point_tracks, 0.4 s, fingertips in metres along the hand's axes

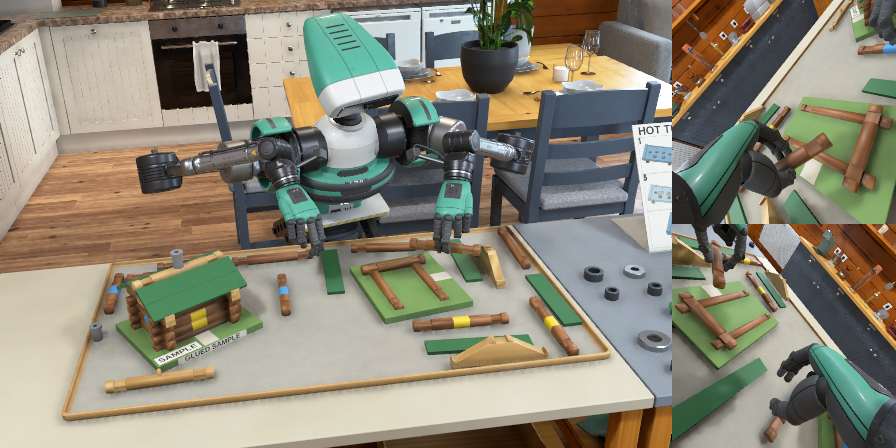R -58 49 1569, 4 91 42, 50 35 -79, 32, tips 15 23 125, 23 70 126, 6 70 125, -10 40 66, -22 39 60. L 233 44 1550, 4 91 42, 28 -41 86, 15, tips 15 -32 124, 24 -61 125, 7 -62 125, -11 -43 56, -22 -42 51. Base. Camera 1627, -4 -90 -42
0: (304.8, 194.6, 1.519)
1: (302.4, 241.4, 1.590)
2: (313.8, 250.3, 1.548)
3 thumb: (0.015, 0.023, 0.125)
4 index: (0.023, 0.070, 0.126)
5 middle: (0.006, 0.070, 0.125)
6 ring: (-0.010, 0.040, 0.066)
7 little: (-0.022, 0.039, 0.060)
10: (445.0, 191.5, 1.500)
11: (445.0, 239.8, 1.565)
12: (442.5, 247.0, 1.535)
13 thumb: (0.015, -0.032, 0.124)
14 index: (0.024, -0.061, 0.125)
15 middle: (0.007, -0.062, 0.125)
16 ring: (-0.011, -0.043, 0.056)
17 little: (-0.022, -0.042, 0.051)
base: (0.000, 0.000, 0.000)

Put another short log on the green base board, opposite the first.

0: (281.9, 202.7, 1.518)
1: (279.7, 249.3, 1.588)
2: (291.5, 258.2, 1.548)
5 middle: (0.006, 0.071, 0.125)
7 little: (-0.021, 0.039, 0.060)
10: (431.2, 209.1, 1.466)
11: (429.7, 259.4, 1.526)
12: (431.1, 263.9, 1.507)
13 thumb: (0.016, -0.048, 0.119)
14 index: (0.022, -0.053, 0.123)
15 middle: (0.005, -0.055, 0.122)
17 little: (-0.021, -0.041, 0.051)
